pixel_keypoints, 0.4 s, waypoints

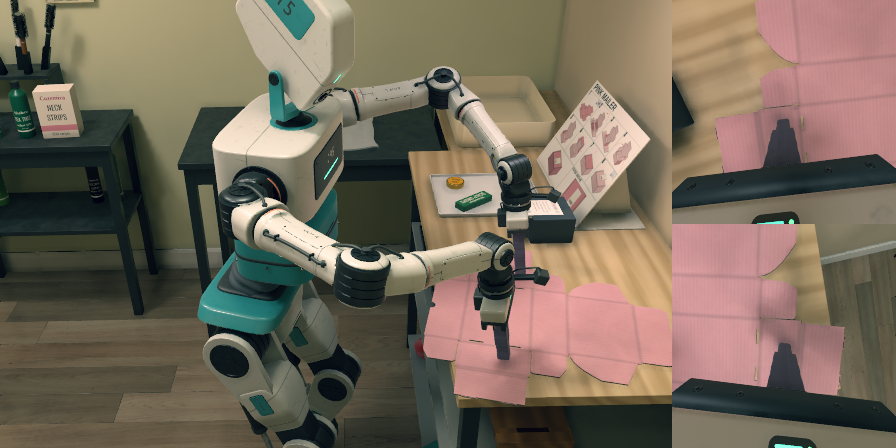R 344 264 1471, 20 82 53, -33 57 -76, 0. L 443 109 1720, 15 90 42, -22 44 -87, 0. Base. Camera 1031, -3 -85 -52

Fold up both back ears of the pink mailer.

R703643473703709471699719472 L706491512706558517704551516 B500500500
